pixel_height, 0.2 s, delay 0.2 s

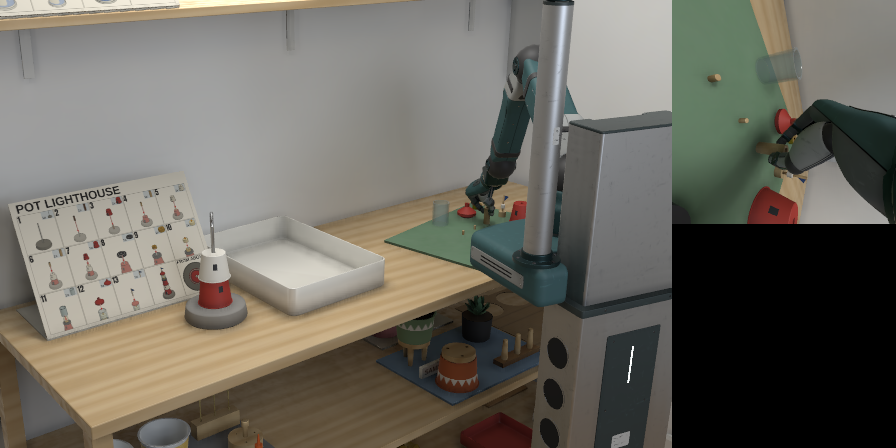R 435 783 2326, 41 83 38, -68 0 73, 5, tips 15 31 124, 16 59 126, 6 44 66. Base. Camera 833, 0 33 94, 100 0 0

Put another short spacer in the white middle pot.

R485197089500499500495t501509498i501491497m500500497 B500500500
